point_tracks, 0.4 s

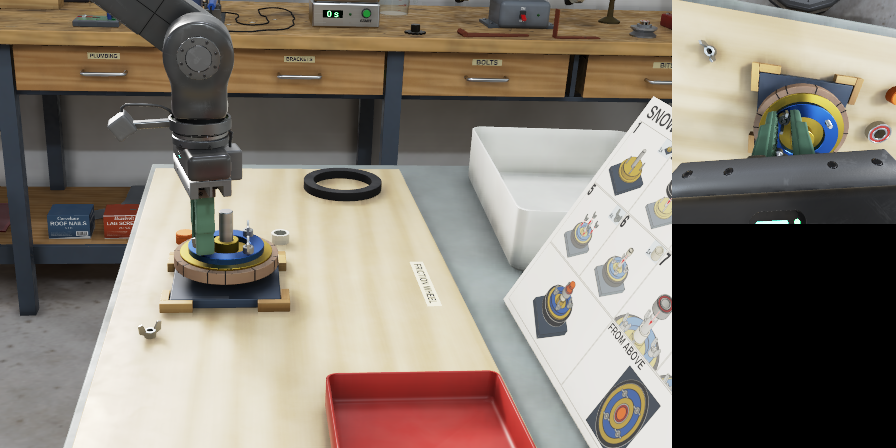R -157 20 1063, -3 93 37, -32 -36 88, 14. Base. Camera 500, 4 -93 -37
0: (199.7, 142.0, 1.019)
1: (204.9, 245.0, 1.049)
2: (199.4, 234.2, 1.078)
base: (0.000, 0.000, 0.000)

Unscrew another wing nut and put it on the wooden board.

0: (199.7, 142.5, 1.019)
1: (203.9, 243.2, 1.055)
2: (200.1, 236.9, 1.072)
